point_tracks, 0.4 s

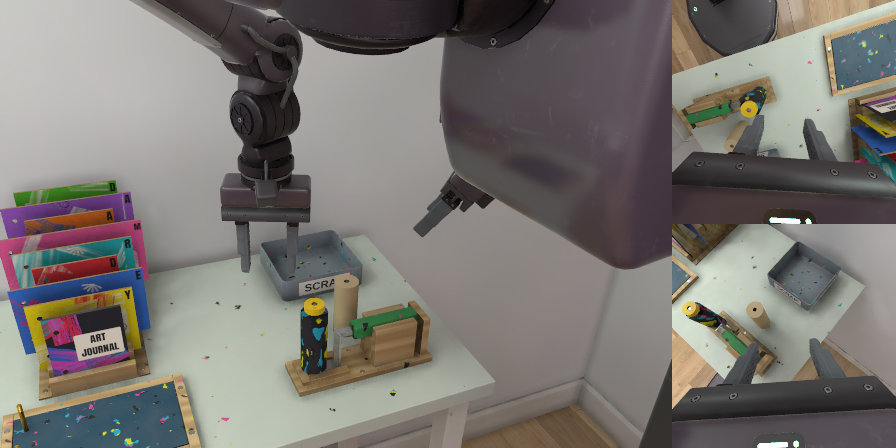R 147 -11 951, -54 60 59, 40 -43 81, 64. L -91 51 820, -3 88 48, -100 -2 -3, 50. Base. Camera 1458, 3 -88 -48
0: (481.2, 165.6, 0.881)
1: (421.2, 227.9, 0.917)
2: (436.1, 205.3, 0.985)
10: (265.6, 179.6, 0.763)
11: (241.7, 260.4, 0.819)
12: (293.6, 261.3, 0.821)
base: (0.000, 0.000, 0.000)

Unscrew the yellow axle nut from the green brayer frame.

0: (481.4, 164.4, 0.880)
1: (421.4, 226.8, 0.917)
2: (436.3, 204.2, 0.985)
10: (295.1, 190.9, 0.776)
11: (280.1, 259.4, 0.856)
12: (312.4, 280.7, 0.812)
